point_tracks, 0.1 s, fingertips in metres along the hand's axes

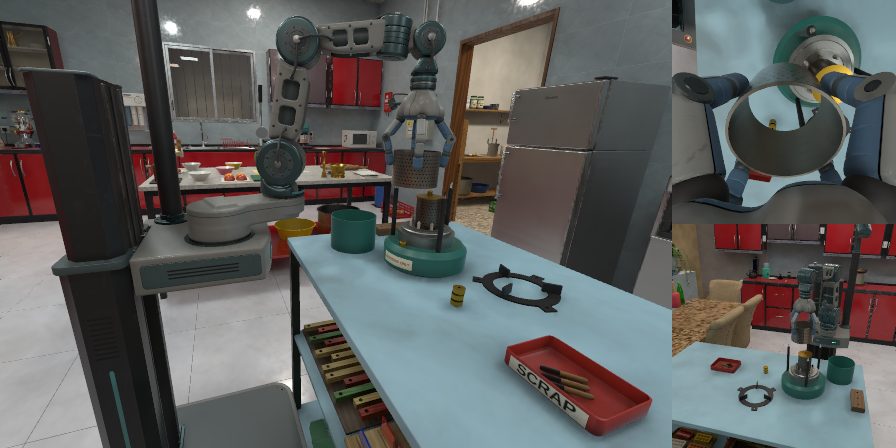R 199 -160 789, -3 96 29, 99 7 -15, 108, tips 0 -62 158, 64 0 158, 0 65 158, -63 0 158. Base. Camera 374, 2 -96 -29
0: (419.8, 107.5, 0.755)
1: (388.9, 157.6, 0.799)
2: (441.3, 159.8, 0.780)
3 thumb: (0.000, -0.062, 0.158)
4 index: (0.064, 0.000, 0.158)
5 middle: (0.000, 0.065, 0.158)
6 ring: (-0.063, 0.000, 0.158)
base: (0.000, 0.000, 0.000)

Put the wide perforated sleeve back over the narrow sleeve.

0: (431.5, 107.0, 0.787)
1: (404.2, 155.3, 0.831)
2: (448.9, 157.0, 0.813)
3 thumb: (0.000, -0.051, 0.157)
4 index: (0.044, 0.000, 0.156)
5 middle: (0.000, 0.046, 0.156)
6 ring: (-0.045, 0.000, 0.157)
